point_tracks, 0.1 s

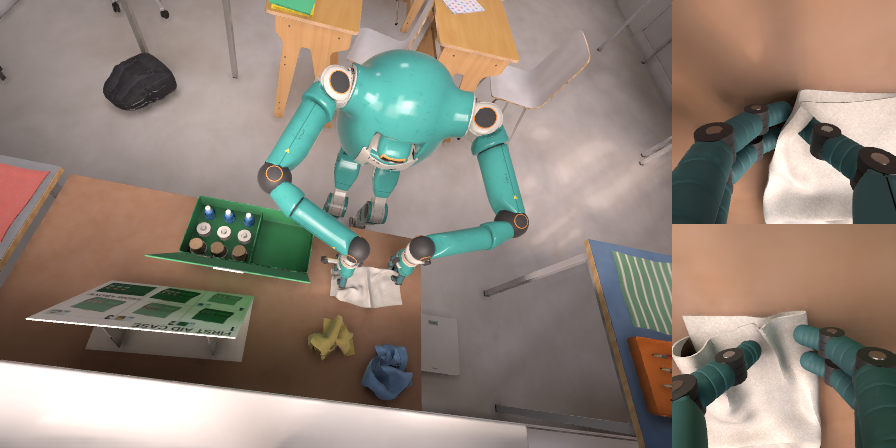R 12 168 1062, -20 41 89, 2 -90 43, 27, tips 0 -26 145, 12 15 147, -12 20 146. L 204 171 1101, -19 43 88, -1 90 -44, 5, tips 0 18 146, 12 -2 147, -12 -6 147. Base. Camera 1028, 18 -43 -89
0: (346.6, 261.4, 0.955)
1: (338.5, 278.8, 1.052)
2: (338.6, 265.5, 1.072)
3: (0.000, -0.026, 0.145)
4: (0.012, 0.015, 0.147)
5: (-0.012, 0.020, 0.146)
10: (405.5, 260.2, 0.995)
11: (392.7, 274.6, 1.095)
12: (392.2, 267.8, 1.106)
13: (0.000, 0.018, 0.146)
14: (0.012, -0.002, 0.147)
15: (-0.012, -0.006, 0.147)
base: (0.000, 0.000, 0.000)

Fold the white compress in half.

0: (346.5, 261.6, 0.957)
1: (338.4, 275.1, 1.059)
2: (338.5, 269.4, 1.068)
3: (0.000, -0.009, 0.139)
4: (0.012, 0.000, 0.141)
5: (-0.012, 0.007, 0.142)
10: (405.0, 260.5, 0.999)
11: (392.2, 274.0, 1.100)
12: (391.9, 268.5, 1.109)
13: (0.000, 0.017, 0.146)
14: (0.012, 0.000, 0.147)
15: (-0.012, 0.000, 0.147)
